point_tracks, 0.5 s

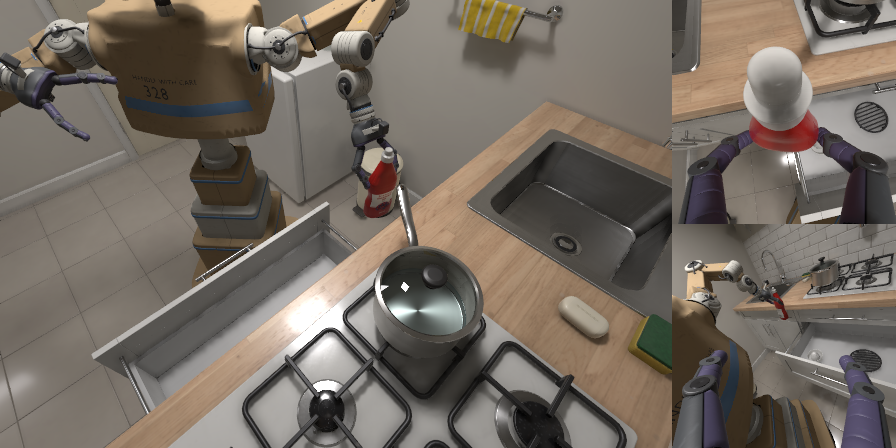R -531 -259 710, 93 29 23, -23 94 -26, 126, tips 0 -74 146, 0 74 147. L 114 -121 830, 31 89 34, -84 42 -35, 68, tips 0 43 146, 0 -42 146. Camera 1065, 1 -64 -77
0: (33.7, 85.4, 0.682)
1: (109.1, 79.2, 0.729)
2: (81.4, 134.8, 0.691)
3: (0.000, -0.074, 0.146)
4: (0.000, 0.074, 0.147)
10: (366.4, 130.7, 0.789)
11: (365.4, 182.7, 0.814)
12: (392.2, 170.2, 0.845)
13: (0.000, 0.043, 0.146)
14: (0.000, -0.042, 0.146)

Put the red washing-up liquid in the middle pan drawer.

0: (33.8, 85.2, 0.683)
1: (109.1, 78.9, 0.729)
2: (81.4, 134.4, 0.691)
10: (343.2, 172.9, 0.825)
11: (338.1, 220.1, 0.853)
12: (363.5, 213.4, 0.869)
13: (0.000, 0.013, 0.139)
14: (0.000, 0.001, 0.133)
